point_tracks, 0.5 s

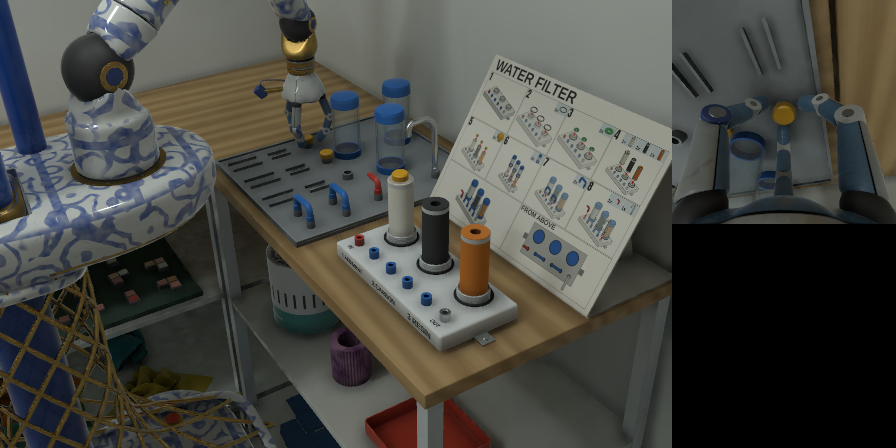R -64 -191 1758, 5 85 52, 32 -51 80, 39, tips 0 -27 147, 24 13 147, -24 14 147. Base. Camera 782, -6 -85 -52
0: (301.4, 83.1, 1.695)
1: (300.6, 140.9, 1.734)
2: (310.0, 129.5, 1.781)
3: (0.000, -0.027, 0.147)
4: (0.024, 0.013, 0.147)
5: (-0.024, 0.014, 0.147)
base: (0.000, 0.000, 0.000)

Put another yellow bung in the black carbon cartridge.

0: (301.1, 84.0, 1.696)
1: (300.6, 141.7, 1.736)
2: (309.7, 130.5, 1.781)
3: (0.000, -0.024, 0.147)
4: (0.022, 0.012, 0.147)
5: (-0.022, 0.012, 0.147)
